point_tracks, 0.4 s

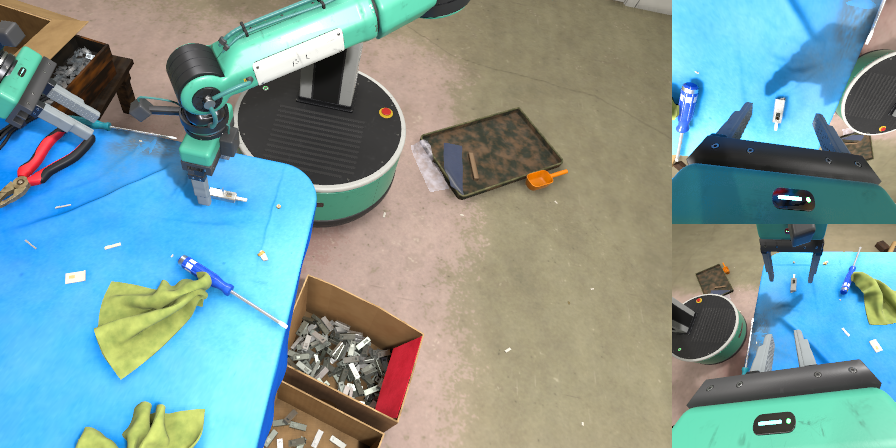R -392 -159 793, 68 43 60, 3 79 -61, 30. L -205 -82 850, -10 53 84, 20 -82 54, 90. Camera 1489, 11 -53 -84
0: (4.2, 75.2, 0.721)
1: (90.0, 111.1, 0.808)
2: (81.3, 132.5, 0.778)
10: (205.1, 124.3, 0.749)
11: (223.6, 149.9, 0.880)
12: (202.2, 199.9, 0.820)

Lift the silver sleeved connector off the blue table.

0: (4.8, 76.4, 0.723)
1: (90.6, 112.0, 0.809)
2: (81.7, 133.4, 0.779)
10: (203.1, 125.0, 0.750)
11: (221.3, 150.7, 0.881)
12: (200.6, 200.6, 0.821)
